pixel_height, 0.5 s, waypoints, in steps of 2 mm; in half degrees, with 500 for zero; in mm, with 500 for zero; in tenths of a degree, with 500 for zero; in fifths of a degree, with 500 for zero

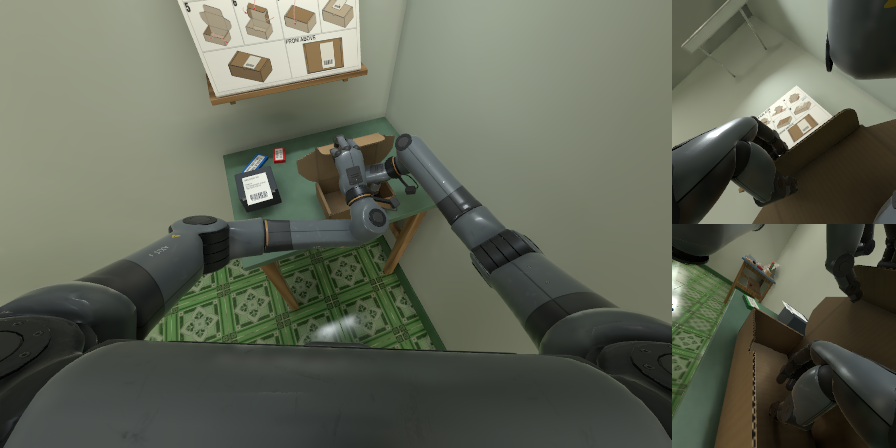R 77 619 497, -24 97 2, -97 -24 10, 26, tips 17 25 124, 25 68 125, 6 68 124, -13 40 67. L 17 438 499, -32 38 87, 14 93 -35, 23, tips 16 -27 124, 25 -66 124, 6 -67 125, -13 -41 60. Base. Head 2 58. Camera 1445, 0 85 53, 100 0 0

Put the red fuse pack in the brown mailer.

R358194412500500500501t499500499i500500500m500500500r500500500 L349152522476499491528t500513500i501485500m500486500r500501506 B500500500 E499500
